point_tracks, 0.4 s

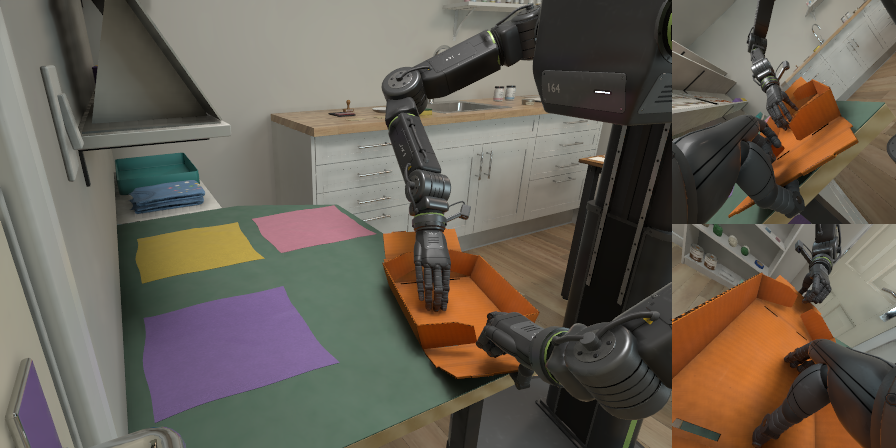R 191 129 810, 1 93 36, -3 36 -93, 81, tips 12 -11 103, 18 89 104, 4 89 105, -10 90 103, -23 86 87. L 235 191 606, -13 68 72, 29 72 -63, 27, tips 13 -12 91, 13 -66 91, 5 -36 62, -8 -34 55, -18 -33 50. Base. Camera 435, -1 -93 -37
0: (440.5, 232.7, 0.767)
1: (430.4, 277.8, 0.857)
2: (440.4, 304.9, 0.764)
3: (0.012, -0.011, 0.103)
4: (0.018, 0.089, 0.104)
5: (0.004, 0.089, 0.105)
6: (-0.010, 0.090, 0.103)
7: (-0.023, 0.086, 0.087)
10: (538.9, 312.1, 0.519)
11: (508.2, 372.2, 0.591)
12: (490.5, 341.9, 0.620)
13: (0.013, -0.012, 0.091)
14: (0.013, -0.066, 0.091)
15: (0.005, -0.036, 0.062)
16: (-0.008, -0.034, 0.055)
17: (-0.018, -0.033, 0.050)
base: (0.000, 0.000, 0.000)

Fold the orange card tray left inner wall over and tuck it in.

0: (440.6, 236.6, 0.767)
1: (430.5, 279.8, 0.860)
2: (440.3, 308.4, 0.768)
3: (0.013, -0.011, 0.103)
4: (0.017, 0.089, 0.105)
5: (0.003, 0.090, 0.106)
7: (-0.024, 0.088, 0.086)
10: (534.7, 286.2, 0.522)
11: (505.9, 350.6, 0.592)
12: (488.2, 322.0, 0.622)
13: (0.013, -0.012, 0.090)
14: (0.013, -0.067, 0.091)
